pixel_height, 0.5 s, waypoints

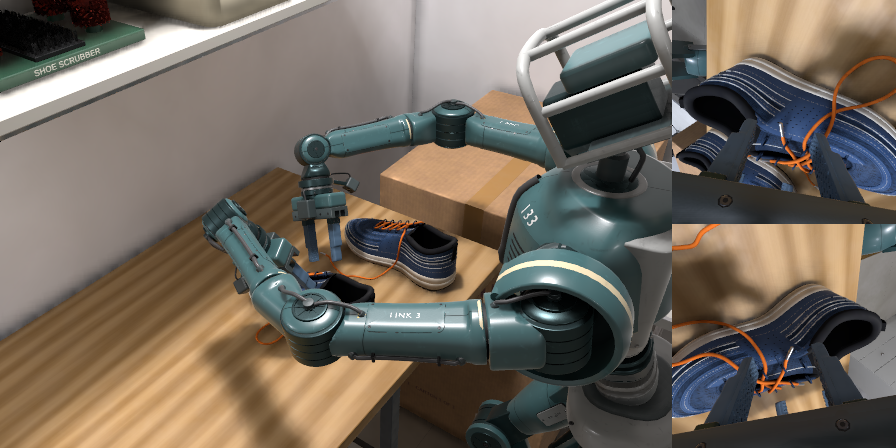R -45 796 1026, 10 84 -53, 73 -42 -54, 53. L -98 800 939, 52 84 15, -80 42 43, 53. Base. Camera 919, -2 57 82, 100 3 0

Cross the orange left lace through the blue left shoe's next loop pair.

R328266105500498501467 L301291105500501501467 B500500500
